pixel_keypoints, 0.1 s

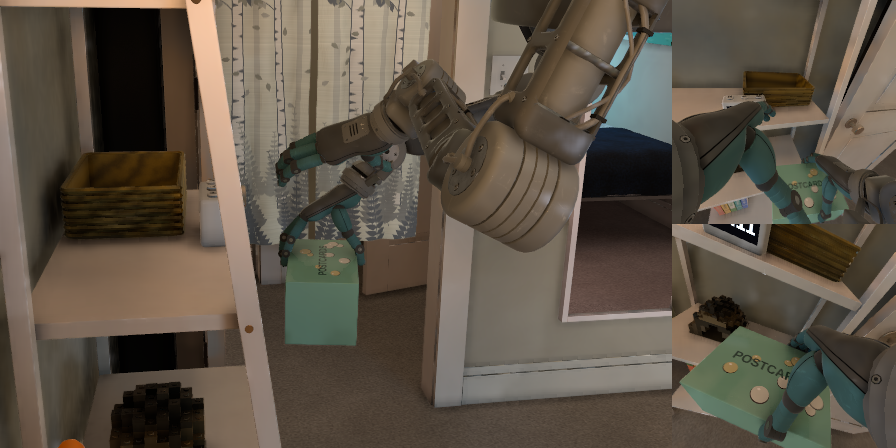R -26 64 1350, -2 100 8, -100 -2 -2, 96, tips 15 -22 118, 21 110 121, 4 109 124, -12 110 120. L -3 -79 1200, -14 54 83, 98 -2 18, 96, tips 15 36 106, 21 -130 107, 4 -130 109, -13 -131 104. Base. Camera 1341, 2 -96 -30

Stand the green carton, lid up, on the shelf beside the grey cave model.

R489495510517600508452593511t498504501i500491503m500494500r500498501 L508347500t500500500i500500500m500500500r500500500
